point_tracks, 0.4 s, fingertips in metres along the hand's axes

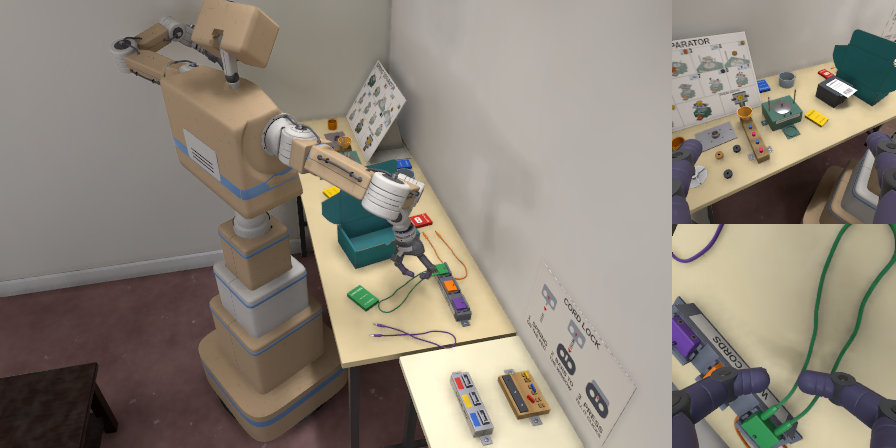R 241 159 1529, 29 84 46, -77 -8 64, 19, tips 0 -18 130, 0 17 130. L -350 -580 1938, 86 51 7, -26 55 -79, 126, tips 0 75 146, 0 -74 147. Base. Camera 1159, -3 -78 -63
0: (407.4, 243.4, 1.474)
1: (422.4, 277.8, 1.517)
2: (411.0, 275.9, 1.541)
3 thumb: (0.000, -0.018, 0.130)
4 index: (0.000, 0.017, 0.130)
10: (213.4, 51.1, 1.929)
11: (233.4, 74.5, 1.880)
12: (249.1, 62.3, 1.996)
13 thumb: (0.000, 0.075, 0.146)
14 index: (0.000, -0.074, 0.147)
base: (0.000, 0.000, 0.000)

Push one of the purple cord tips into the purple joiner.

0: (398.0, 253.9, 1.447)
1: (416.4, 284.6, 1.499)
2: (403.7, 285.3, 1.517)
10: (213.5, 51.1, 1.929)
11: (233.4, 74.5, 1.880)
12: (249.1, 62.3, 1.996)
